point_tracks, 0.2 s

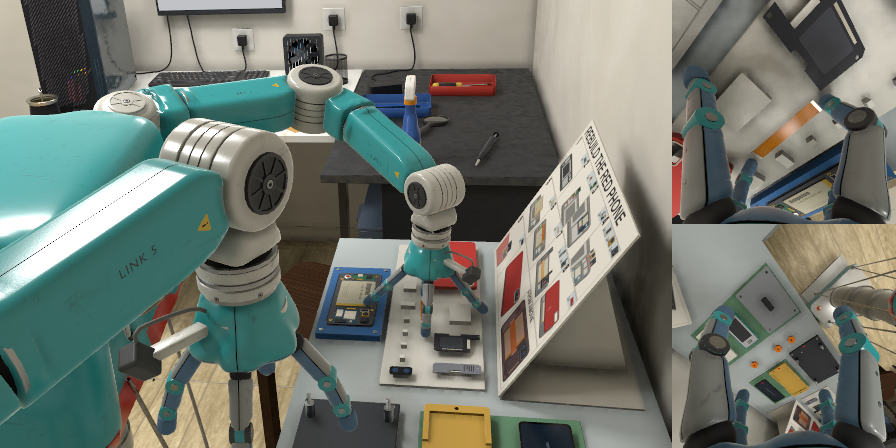R -64 157 589, 5 89 45, 2 -45 89, 126, tips 0 -73 123, 72 0 123, 0 72 123, -72 0 123. L 145 139 1195, -1 89 45, -10 45 -89, 98, tips 0 56 123, 92 0 112, 0 -56 123, -93 0 111. Base. Camera 687, -5 -89 -45
0: (239.9, 291.2, 0.535)
1: (243.3, 489.2, 0.524)
2: (265.4, 362.1, 0.655)
3: (0.000, -0.073, 0.123)
4: (0.072, 0.000, 0.123)
5: (0.000, 0.072, 0.123)
6: (-0.072, 0.000, 0.123)
10: (429.3, 243.7, 1.141)
11: (424.7, 329.6, 1.143)
12: (424.2, 289.2, 1.248)
13: (0.000, 0.056, 0.123)
14: (0.092, 0.000, 0.112)
15: (0.000, -0.056, 0.123)
16: (-0.093, 0.000, 0.111)
base: (0.000, 0.000, 0.000)

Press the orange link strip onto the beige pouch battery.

0: (239.7, 291.2, 0.535)
1: (243.2, 489.1, 0.524)
2: (265.4, 362.1, 0.655)
10: (429.2, 245.0, 1.142)
11: (424.7, 330.8, 1.144)
12: (424.1, 290.3, 1.249)
14: (0.096, 0.000, 0.108)
16: (-0.095, 0.000, 0.110)
